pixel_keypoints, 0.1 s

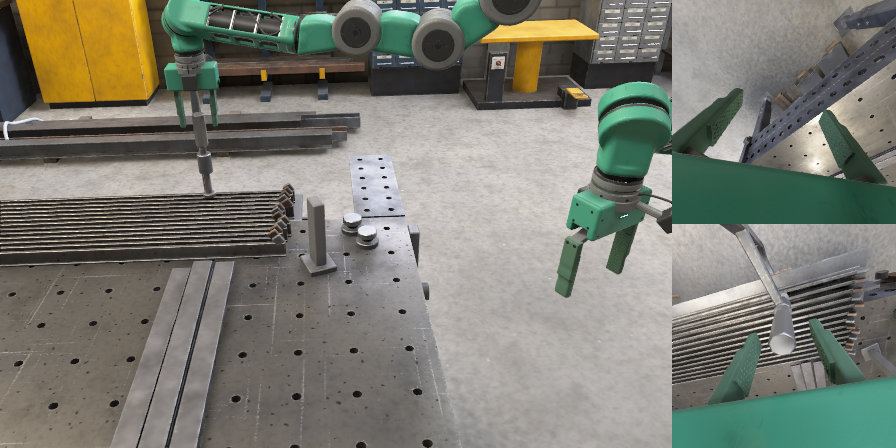R -320 -235 1467, 3 86 51, 100 -4 1, 64. L 376 75 926, -2 86 51, -85 26 -46, 104. Base. Camera 1636, -3 -86 -50

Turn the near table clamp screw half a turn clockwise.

R356246485344324485379323486 L771469500 B500500500
